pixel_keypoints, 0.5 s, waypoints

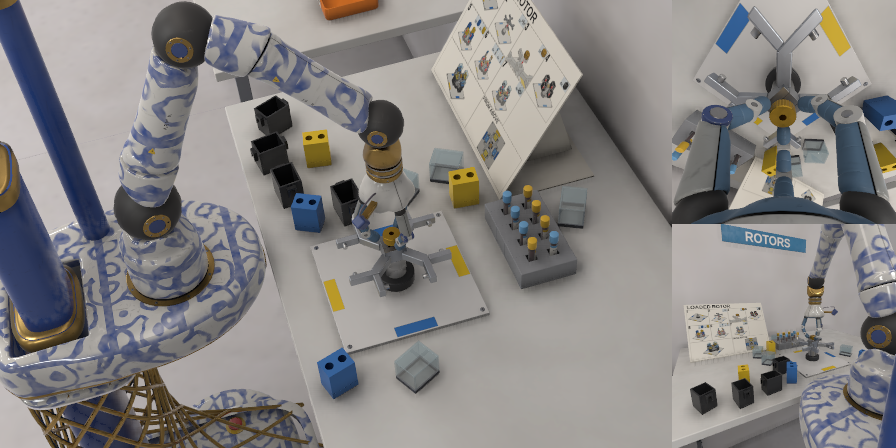R 94 16 1797, 10 68 72, -51 -59 63, 37, tips 0 -26 147, 23 13 147, -23 13 146. Base. Camera 2358, -11 -68 -73

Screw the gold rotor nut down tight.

R549439500560525502546501499t500506500i495497500m504498501
